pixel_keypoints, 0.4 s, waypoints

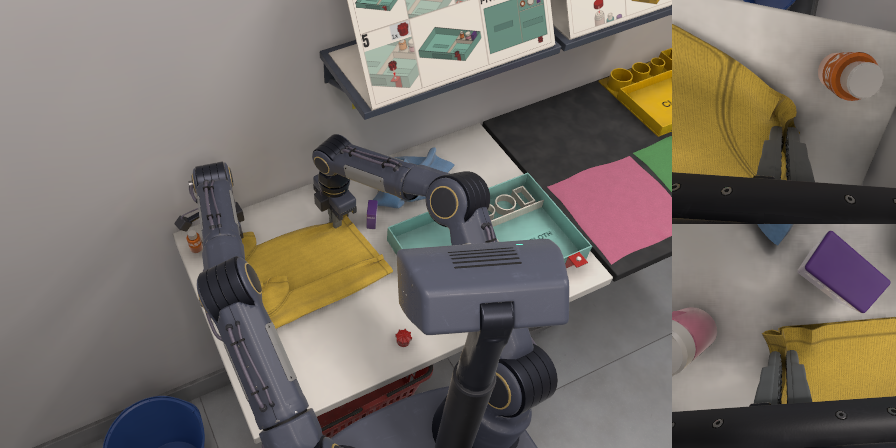R -1 -8 1606, 2 61 79, 54 66 -52, 5. L -246 47 1570, 3 61 79, -50 -68 54, 4. Base. Camera 1274, -2 -62 -79

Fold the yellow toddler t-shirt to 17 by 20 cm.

R497445500497492499501499501 L385481500391524502396538499 B500500500
